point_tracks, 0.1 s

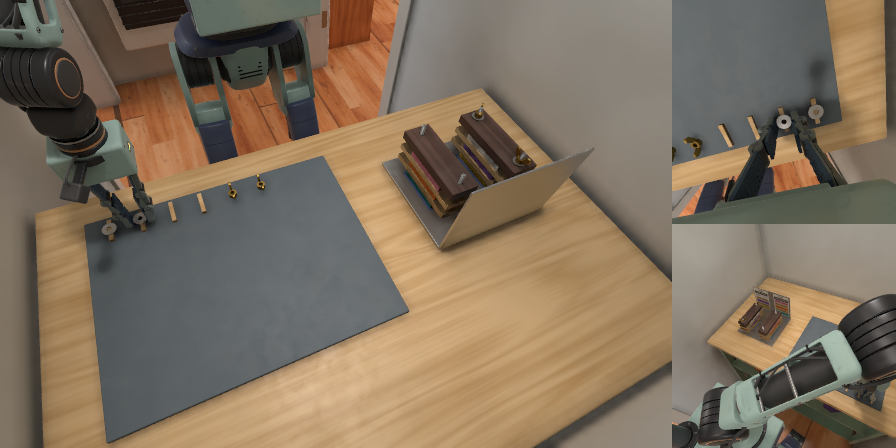R -359 -20 660, -6 53 84, -92 30 -25, 24. Base. Camera 605, 5 -53 -84
0: (103.5, 168.0, 0.558)
1: (148.1, 208.6, 0.665)
2: (122.3, 215.6, 0.654)
base: (0.000, 0.000, 0.000)

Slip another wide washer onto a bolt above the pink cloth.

0: (102.7, 155.9, 0.540)
1: (145.7, 200.4, 0.646)
2: (125.3, 205.9, 0.637)
